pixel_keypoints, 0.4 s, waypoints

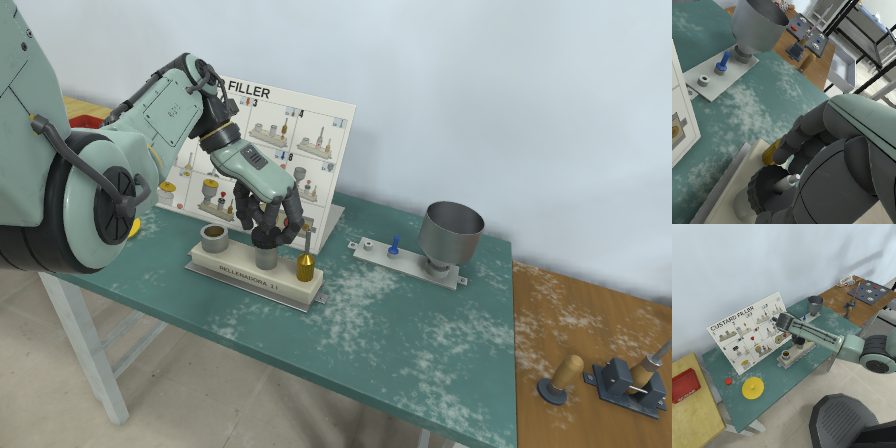R -123 6 683, -11 81 58, 94 28 -20, 52, tips 20 19 149, 31 90 150, 7 89 150, -14 52 67. Camera 545, 11 -81 -58

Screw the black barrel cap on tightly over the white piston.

R431414498408508469452500529t499498500i500505500m501506500r500497510
